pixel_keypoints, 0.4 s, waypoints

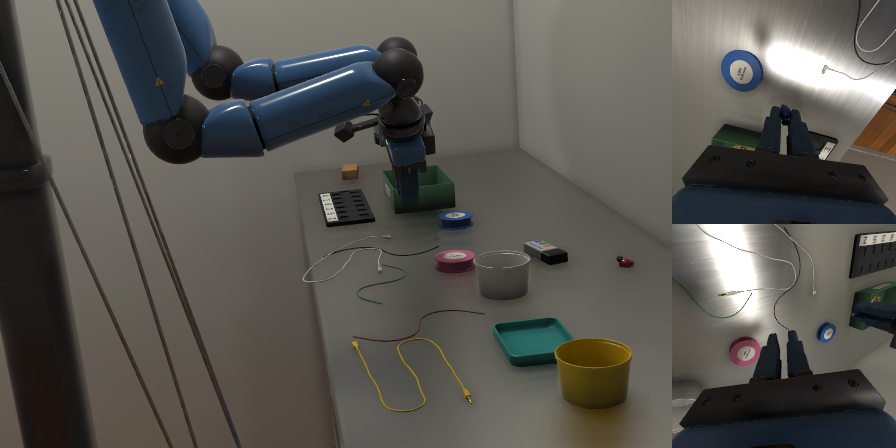R 115 -52 1506, 12 72 68, -16 -66 73, 14. L 129 -78 1728, 10 97 24, -97 15 -18, 14. Base. Camera 473, -10 -96 -26

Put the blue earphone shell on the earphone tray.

R565362499573461499568440499 L564338499564436500574434499 B501411481
